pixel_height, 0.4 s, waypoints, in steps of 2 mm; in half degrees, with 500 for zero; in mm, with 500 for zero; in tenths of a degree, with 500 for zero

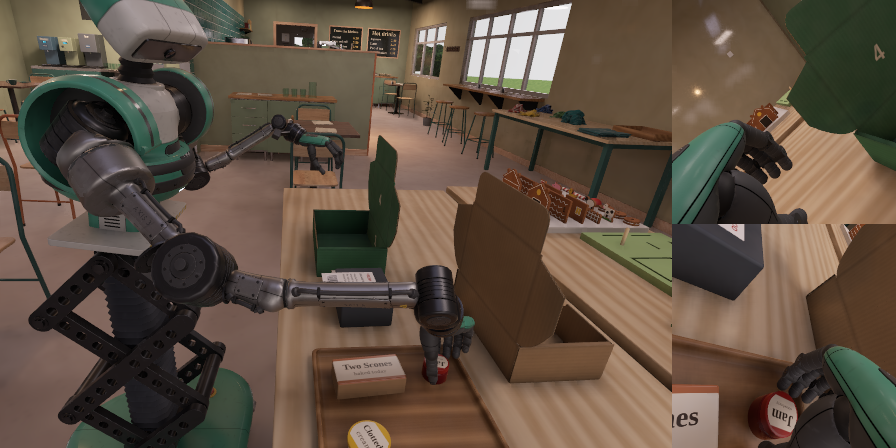R 200 478 532, 13 99 -5, 40 0 92, 53, tips 15 12 125, 21 80 125, 4 81 125, -13 81 121, -28 84 109. L -3 340 1273, 45 89 -12, -86 46 23, 40, tips 15 -19 124, 21 -74 125, 4 -74 125, -13 -75 121, -28 -77 109. Base. Camera 1315, 2 39 92, 100 -5 0

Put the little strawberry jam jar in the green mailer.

R436361419500500500486t500506500i500492500m500492500r500492500l500493500 L329167488500500500499t500500500i500500500m500500500 B500500500
